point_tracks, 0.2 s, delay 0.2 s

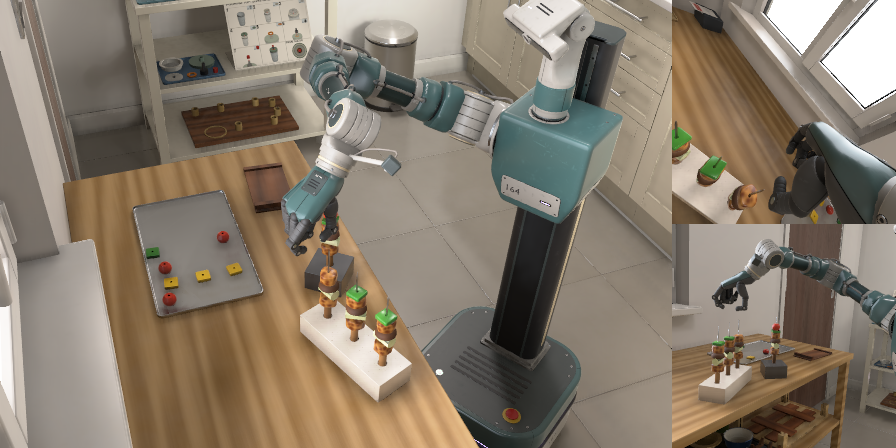R -40 41 1261, -5 81 58, -68 40 -62, 21, tips 16 22 106, 17 72 107, 6 44 74, -9 40 66, -21 41 58. Base. Camera 1820, 2 -78 -63
0: (313.9, 188.6, 1.191)
1: (320.0, 242.1, 1.274)
2: (303.3, 252.3, 1.249)
3: (0.016, 0.022, 0.106)
4: (0.017, 0.072, 0.107)
5: (0.006, 0.044, 0.074)
6: (-0.009, 0.040, 0.066)
7: (-0.021, 0.041, 0.058)
base: (0.000, 0.000, 0.000)

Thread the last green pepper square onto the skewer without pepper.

0: (265.7, 185.4, 1.257)
1: (277.3, 238.2, 1.336)
2: (259.1, 247.0, 1.312)
3: (0.017, 0.023, 0.107)
4: (0.016, 0.072, 0.108)
7: (-0.021, 0.039, 0.059)
